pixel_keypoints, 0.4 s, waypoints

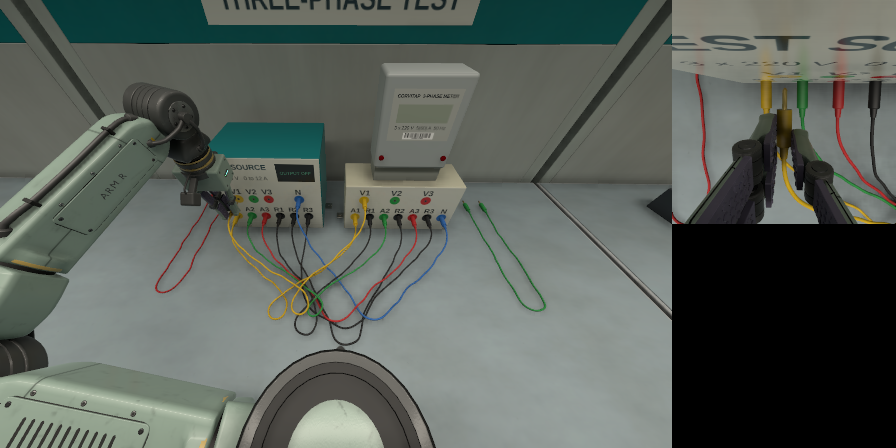R -258 -37 543, 0 53 85, 100 2 -1, 11. Base. Head 0 46. Camera 487, 0 -70 -72

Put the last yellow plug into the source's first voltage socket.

R369418506389472505398472505 B500500500
